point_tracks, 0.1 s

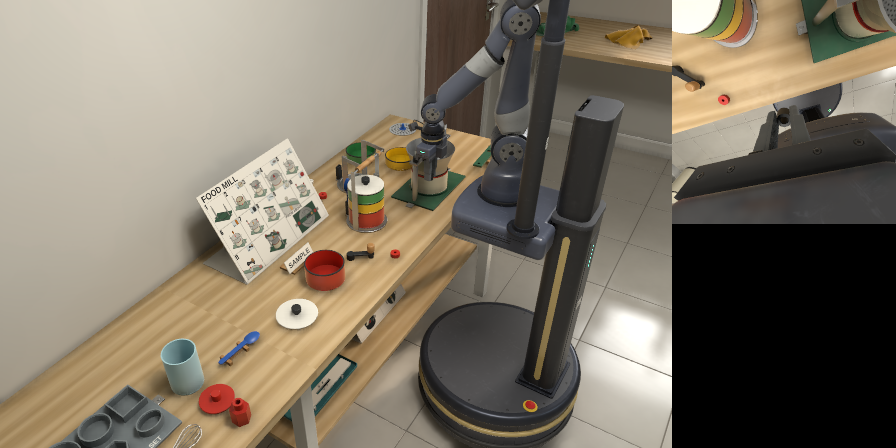R 295 -154 1857, 4 81 58, 60 -49 64, 19. Base. Camera 1182, -5 -81 -59
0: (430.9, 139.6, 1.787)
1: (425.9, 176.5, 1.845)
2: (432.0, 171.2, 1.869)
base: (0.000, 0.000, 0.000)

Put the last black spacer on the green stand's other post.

0: (436.1, 127.0, 1.822)
1: (432.6, 162.3, 1.886)
2: (435.7, 159.6, 1.899)
